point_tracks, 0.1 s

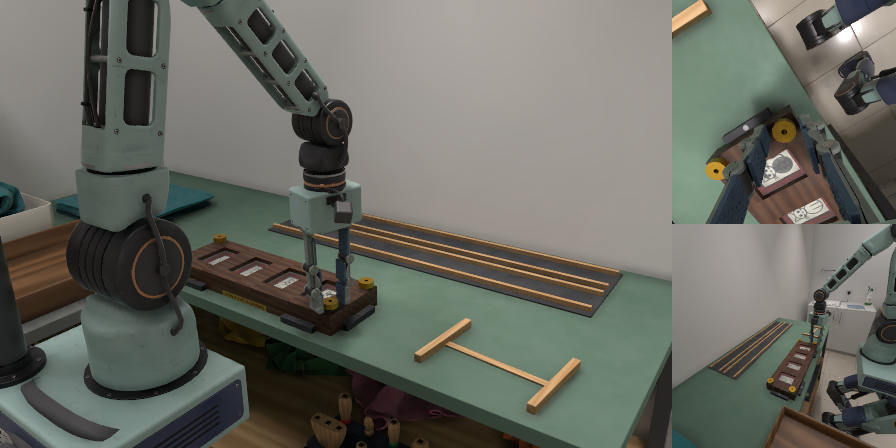R -10 113 980, 4 94 35, -83 23 -52, 38. Base. Camera 512, -3 -94 -35
0: (325.7, 223.3, 0.937)
1: (343.6, 288.2, 0.994)
2: (313.7, 298.5, 0.965)
base: (0.000, 0.000, 0.000)

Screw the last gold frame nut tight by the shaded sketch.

0: (325.9, 223.4, 0.937)
1: (337.5, 285.9, 1.003)
2: (319.6, 301.0, 0.956)
